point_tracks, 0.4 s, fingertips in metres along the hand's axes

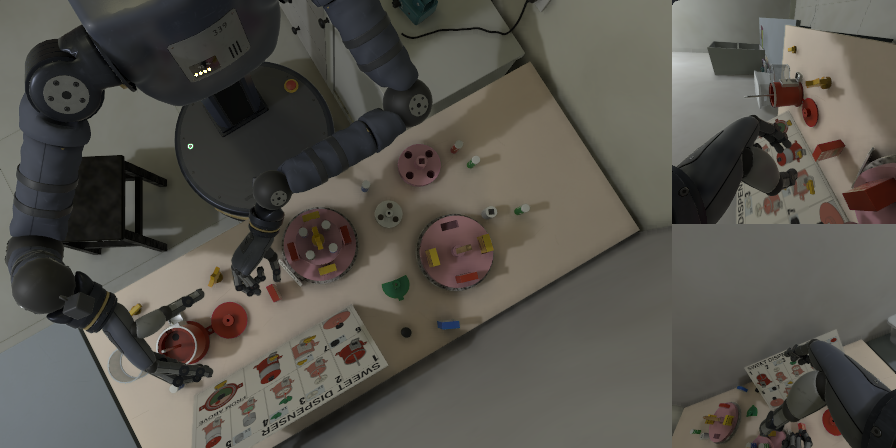R -205 166 775, 83 -10 56, 8 100 5, 96, tips 15 -12 123, 21 106 124, 4 106 125, -13 107 122, -28 104 102. L -147 121 1072, 35 73 58, 88 -47 6, 31, tips 14 -24 124, 24 -70 126, 6 -70 125, -10 -40 66, -22 -39 59. Camera 1201, 0 -13 -99
0: (114.5, 351.8, 0.708)
1: (195.5, 295.1, 0.772)
2: (202.8, 370.8, 0.778)
3 thumb: (0.015, -0.012, 0.123)
4 index: (0.021, 0.106, 0.124)
5 middle: (0.004, 0.106, 0.125)
6 ring: (-0.013, 0.107, 0.122)
7 little: (-0.028, 0.104, 0.102)
10: (238.2, 240.0, 1.002)
11: (275.6, 275.3, 1.073)
12: (253.6, 286.9, 1.070)
13 thumb: (0.014, -0.024, 0.124)
14 index: (0.024, -0.070, 0.126)
15 middle: (0.006, -0.070, 0.125)
16 ring: (-0.010, -0.040, 0.066)
17 little: (-0.022, -0.039, 0.059)

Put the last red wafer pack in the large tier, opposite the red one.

0: (114.6, 351.6, 0.708)
1: (195.6, 294.9, 0.772)
2: (203.0, 370.6, 0.778)
10: (240.4, 245.1, 1.031)
11: (277.0, 279.1, 1.102)
12: (255.5, 290.7, 1.099)
13 thumb: (0.015, -0.024, 0.124)
14 index: (0.023, -0.070, 0.126)
16 ring: (-0.010, -0.040, 0.065)
17 little: (-0.021, -0.039, 0.059)
